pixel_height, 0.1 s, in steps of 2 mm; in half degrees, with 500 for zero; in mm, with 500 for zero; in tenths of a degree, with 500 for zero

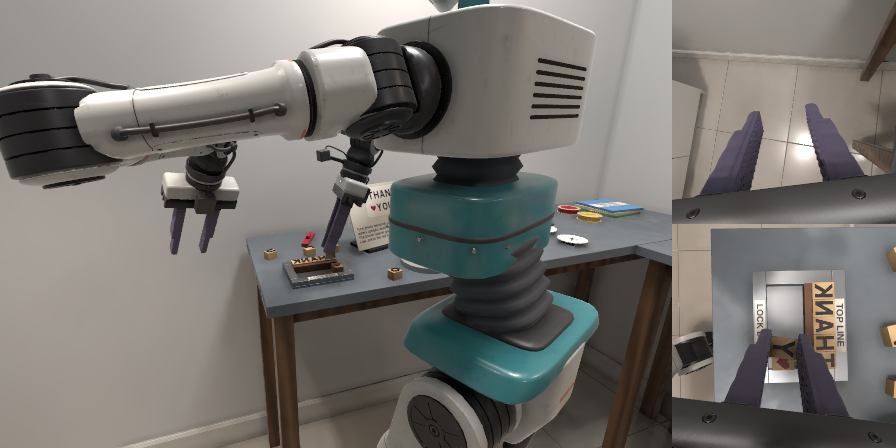R -20 295 802, -34 94 -8, -16 3 99, 27. L -309 260 714, -39 87 30, 81 17 56, 46. Base. Camera 1174, 0 29 96, 100 1 0

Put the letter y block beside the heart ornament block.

R326248436501485505494 L188245457 B500500500
